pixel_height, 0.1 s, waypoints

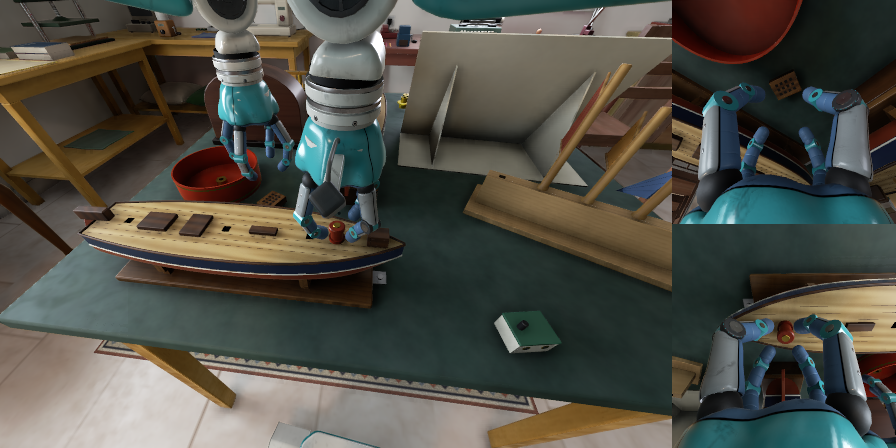R 3 205 217, -2 100 4, -61 -5 79, 34, tips 0 -24 123, 23 0 123, 0 23 123, -24 0 123. L -128 222 382, 0 100 0, 21 0 98, 58, tips 0 35 123, 36 0 123, 0 -36 123, -36 0 123. Base. Head 12 44. Camera 319, 0 70 72, 100 0 0

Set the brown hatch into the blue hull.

R359209135500500500526t500487500i514500500m500514500r486500500 L262167084500514500500t500501500i500500500m500500500r500500500 B499500500
